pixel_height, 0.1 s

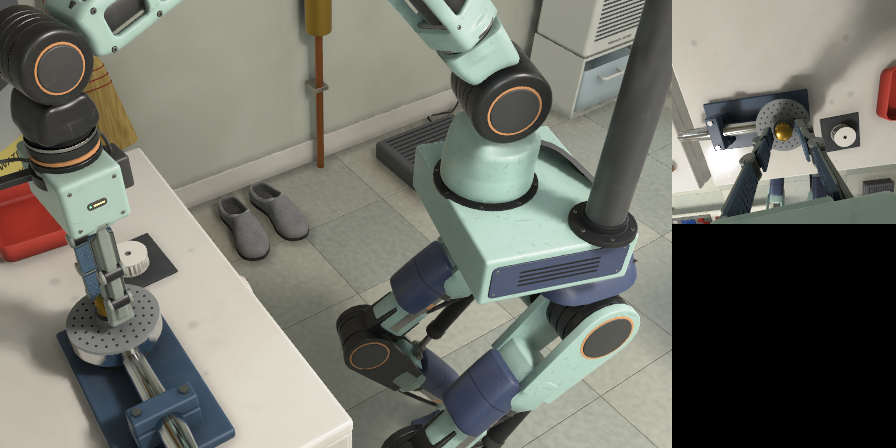R -243 579 553, 0 100 0, -64 0 77, 40. Base. Camera 678, 0 66 75, 100 0 0

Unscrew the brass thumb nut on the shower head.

R106292099500525500500 B500500500
